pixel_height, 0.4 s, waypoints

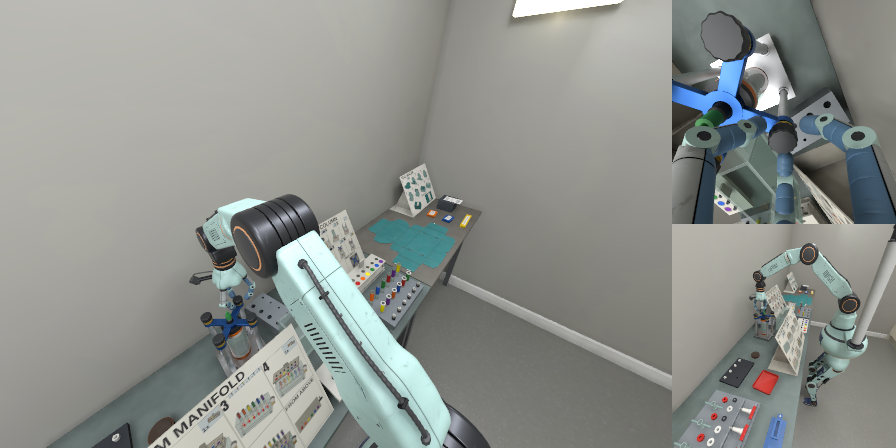R -322 594 490, 0 100 0, 16 0 99, 39, tips 0 -28 146, 24 12 147, -23 15 146. Base. Camera 804, 0 53 85, 100 0 0

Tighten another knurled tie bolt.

R236295221500500500499t500501501i500501500m499500501 B500500500
